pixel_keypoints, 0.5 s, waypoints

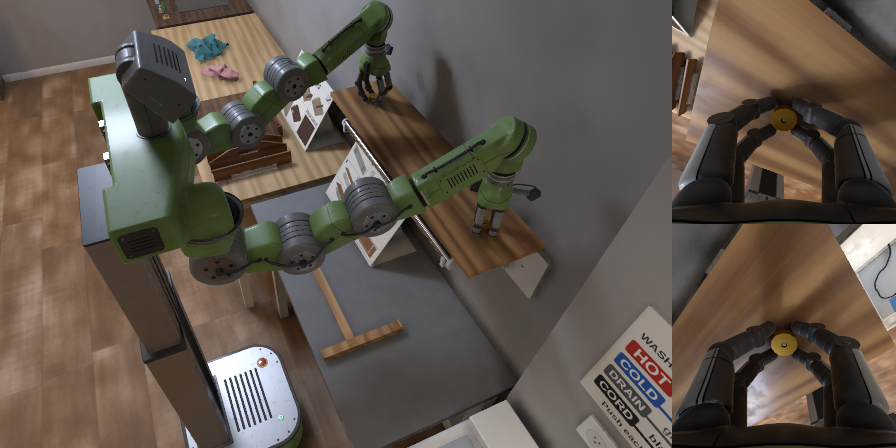R 353 1 1107, 3 67 74, -31 71 -63, 17, tips 19 -16 147, 18 16 147, -18 17 146, -18 -16 147. L 118 -404 1479, 2 67 75, 78 45 -43, 17, tips 18 17 147, 18 -17 146, -18 -17 146, -18 17 146. Base. Camera 2144, 0 -68 -74

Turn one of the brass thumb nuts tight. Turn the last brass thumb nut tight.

R658445500650497493644503507t500506500i500489500m500492500r500512500 L537257501537312501535305501t500494500i500505500m500509500r500491500 B500500500
